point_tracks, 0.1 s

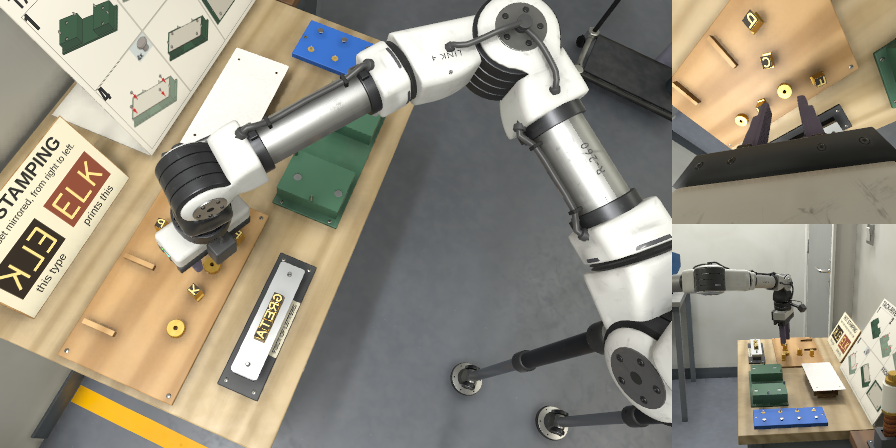R -181 42 724, -17 38 91, 71 -59 38, 37. Base. Camera 771, 10 -40 -91
0: (202.3, 219.6, 0.615)
1: (192.2, 264.5, 0.713)
2: (224.4, 240.1, 0.735)
base: (0.000, 0.000, 0.000)

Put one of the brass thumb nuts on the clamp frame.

0: (197.0, 221.6, 0.631)
1: (193.3, 268.1, 0.730)
2: (222.5, 241.6, 0.751)
